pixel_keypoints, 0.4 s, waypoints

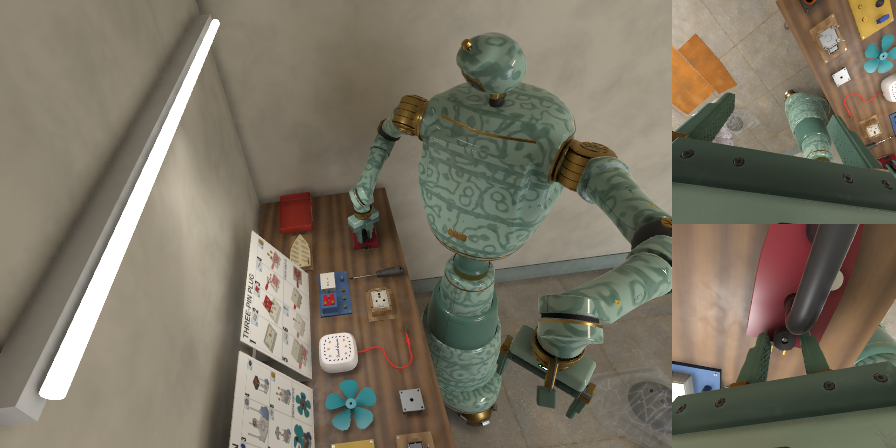R 112 51 1591, 10 72 69, 85 -42 32, 33. L 346 283 707, 11 73 68, -74 -40 54, 110. Base. Camera 2037, -11 -73 -68

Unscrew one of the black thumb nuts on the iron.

R526484499522517510534521489 L715689500661709500736778500 B500500500
